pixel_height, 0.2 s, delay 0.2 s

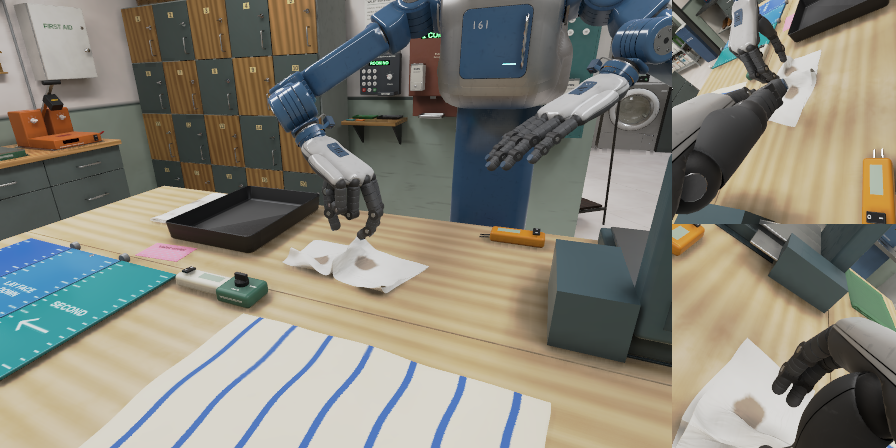R 19 325 816, -1 100 -1, 80 0 -60, 57, tips 22 27 177, 33 107 178, 9 103 178, -14 57 94, -30 56 85. L 448 226 829, -1 100 -1, 99 1 15, 42, tips 79 -148 105, 38 -204 137, 6 -218 145, -25 -205 138, -57 -174 121. Camera 417, -1 37 93, 100 4 0

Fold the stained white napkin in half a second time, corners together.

R350226091499496501475t500513500i500488500m500488500r500500500l500500500 L558169195501500499499t500500500i500500500m500500500l500500500
